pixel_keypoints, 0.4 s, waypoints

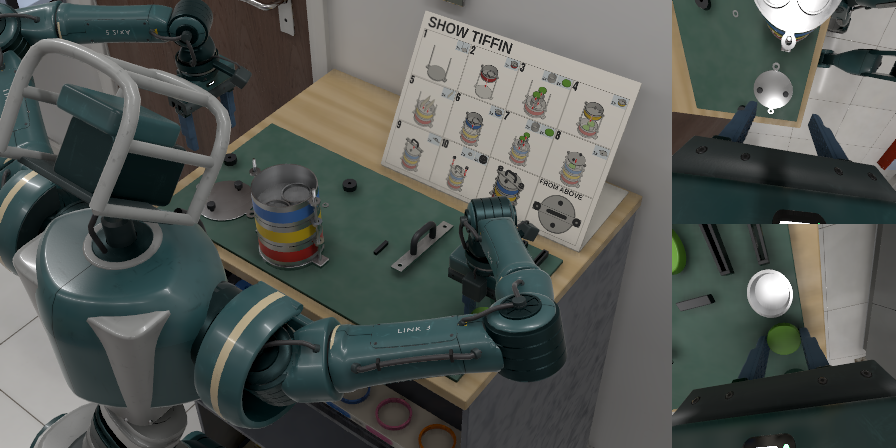R 235 145 1522, 6 73 68, 77 40 -50, 43. L -212 -158 1628, 6 73 68, -69 52 -50, 73. Base. Camera 1177, -6 -73 -68

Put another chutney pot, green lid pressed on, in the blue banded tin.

R650555500633624498660646502 L340238538326349531375301540 B500500500
